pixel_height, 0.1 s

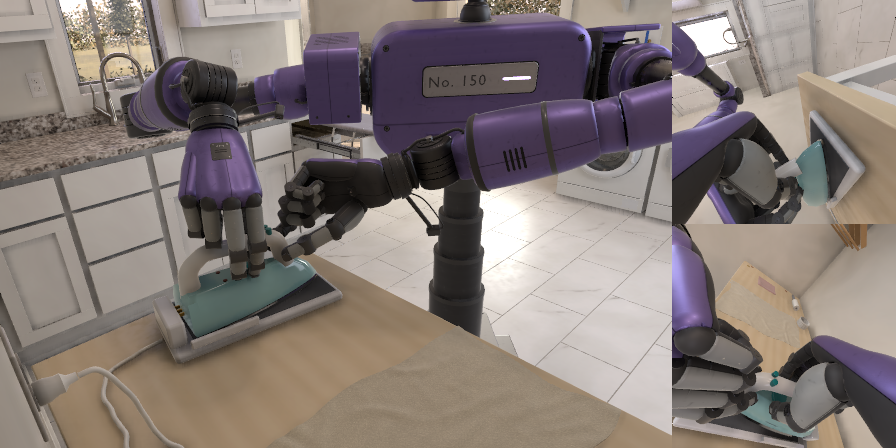R -197 423 790, -6 100 -2, 29 -1 -96, 30, tips 28 54 217, 41 110 218, 10 110 219, -17 73 99, -39 73 90. L -126 421 835, -71 37 -60, 64 0 -77, 13, tips 26 -56 216, 27 -110 219, 12 -79 109, -18 -75 98, -39 -73 89. Camera 539, -2 41 91, 100 6 0

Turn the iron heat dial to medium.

R242260114500500500501t501501500i500501500m500499500r500499501l500499501 L283246115500500499487t504470490i505531490m500500500r500499500l502501500
